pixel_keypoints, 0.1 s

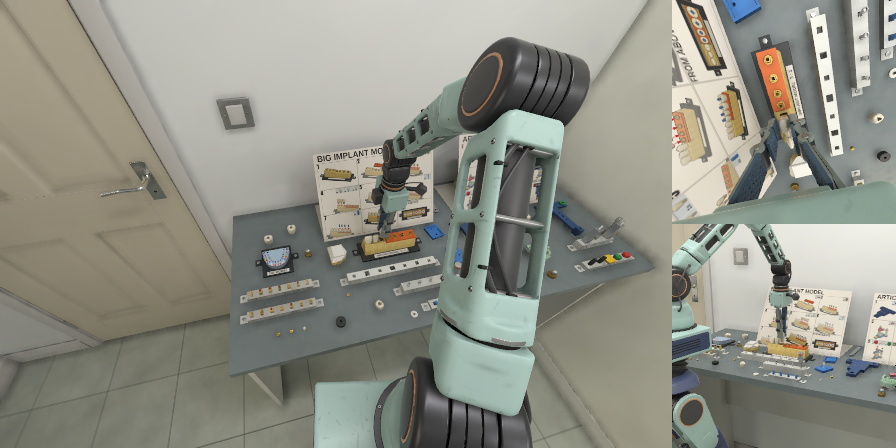R 151 15 844, -1 67 74, 23 72 -65, 20. Base. Camera 741, 0 -67 -74

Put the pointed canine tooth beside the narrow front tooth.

R552466503545504495547510511
